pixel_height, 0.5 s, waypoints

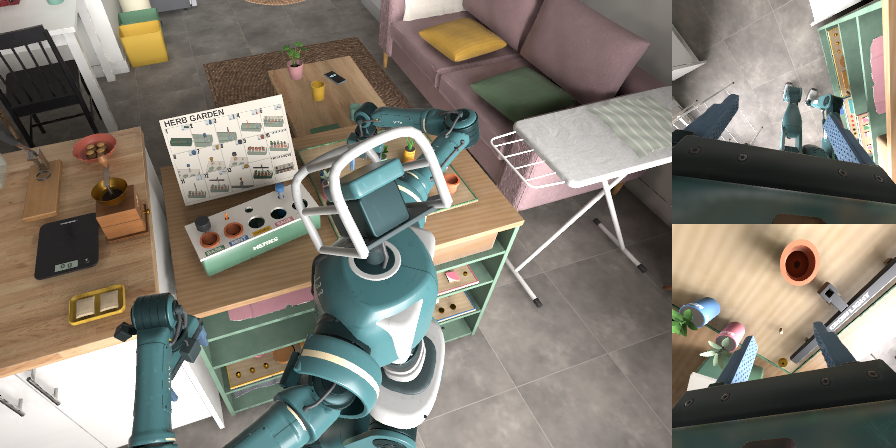R 79 1027 1161, 0 100 -1, 95 -1 -32, 73. L -311 879 405, 0 100 0, 31 0 95, 110. Base. Camera 1174, -1 75 67, 100 2 0

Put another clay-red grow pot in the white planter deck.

R380170090500500500500 L187366295
